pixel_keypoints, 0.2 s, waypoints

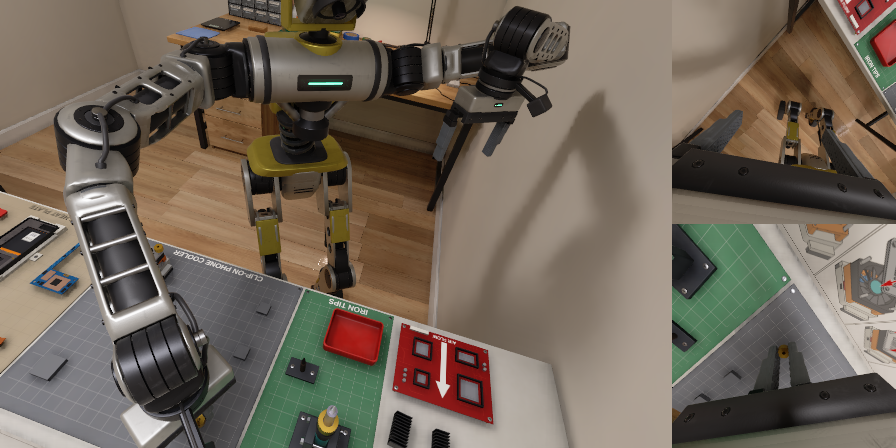R -193 273 446, -13 70 70, -65 47 -59, 14. L 256 -145 632, -13 70 70, -94 14 -31, 110. Base. Camera 571, 13 -70 -70

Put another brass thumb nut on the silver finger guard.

R333721395365759414345786418 L655301500599394500652387501 B500500500
